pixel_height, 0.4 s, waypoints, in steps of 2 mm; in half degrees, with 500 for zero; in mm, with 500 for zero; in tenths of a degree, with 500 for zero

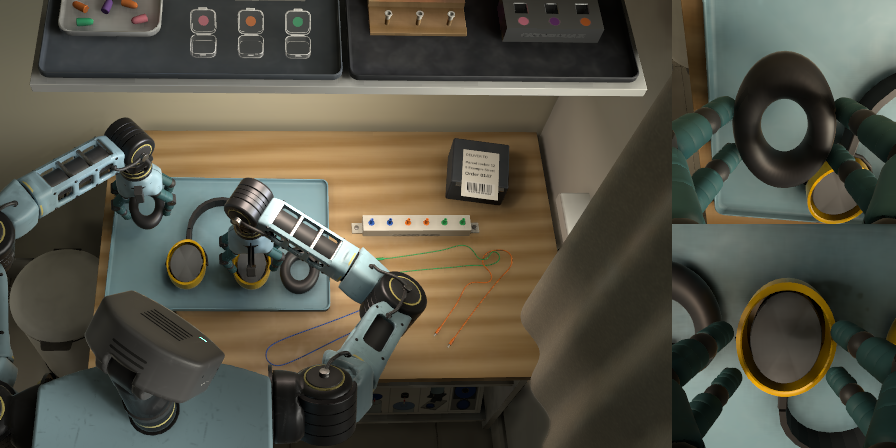R -72 1526 742, 0 100 0, -100 0 -7, 63, tips 19 -40 131, 19 38 131, -19 39 131, -19 -39 131. L -284 1502 843, 0 100 0, 99 0 14, 61, tips 19 39 131, 19 -38 131, -19 -38 131, -19 38 131. Base. Camera 2345, 5 88 47, 100 -6 0

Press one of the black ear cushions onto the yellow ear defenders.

R269256415500444500547t500478500i500525500m500525500r500476500 L174239423499511500484t500496500i500508499m500509500r500490500 B500500500
